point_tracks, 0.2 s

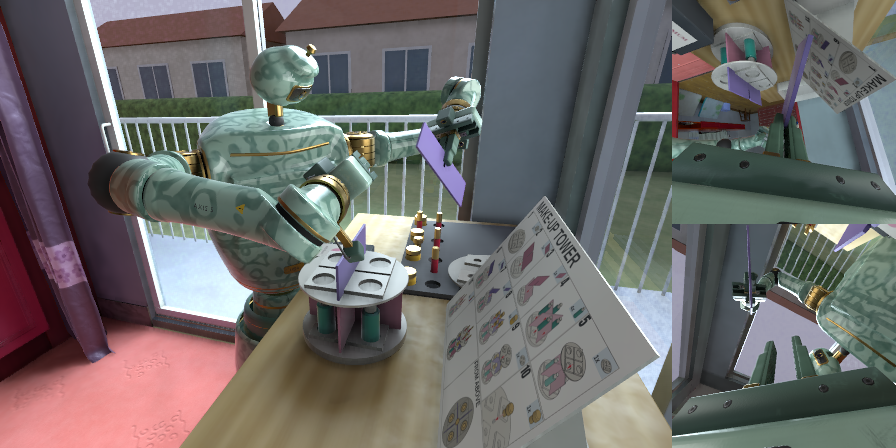R 32 -88 582, 35 -42 84, -68 50 54, 23. L 228 -134 743, -33 82 -47, 71 -11 -69, 4. Base. Camera 469, -4 -93 -37
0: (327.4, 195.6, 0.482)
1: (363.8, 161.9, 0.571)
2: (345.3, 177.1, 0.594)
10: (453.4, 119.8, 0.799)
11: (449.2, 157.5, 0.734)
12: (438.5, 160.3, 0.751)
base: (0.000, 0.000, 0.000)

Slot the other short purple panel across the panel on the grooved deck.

0: (343.0, 193.4, 0.504)
1: (380.9, 153.6, 0.580)
2: (362.1, 166.4, 0.607)
10: (444.5, 112.5, 0.771)
11: (434.9, 144.6, 0.697)
12: (426.2, 147.9, 0.711)
base: (0.000, 0.000, -0.001)
